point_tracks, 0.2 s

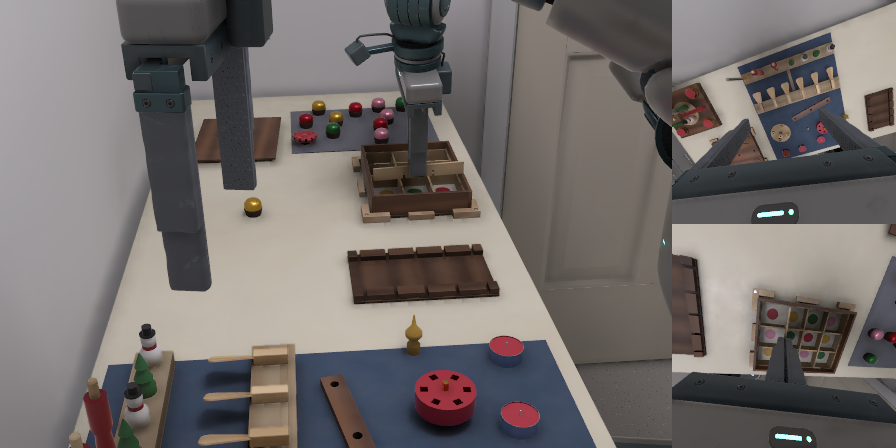R 121 -87 1209, 6 80 60, -7 -60 80, 2. L -81 -5 557, 3 88 48, 12 -48 87, 128. Base. Camera 563, -3 -88 -48
0: (416.6, 92.1, 1.137)
1: (417.5, 168.5, 1.200)
2: (415.4, 160.6, 1.218)
10: (196.6, 42.8, 0.500)
11: (239.4, 169.7, 0.622)
12: (186.1, 273.4, 0.493)
base: (0.000, 0.000, 0.000)

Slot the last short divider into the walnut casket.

0: (416.7, 94.0, 1.139)
1: (415.8, 170.2, 1.203)
2: (413.9, 162.9, 1.219)
10: (197.1, 42.5, 0.500)
11: (239.5, 169.5, 0.622)
12: (186.3, 273.1, 0.493)
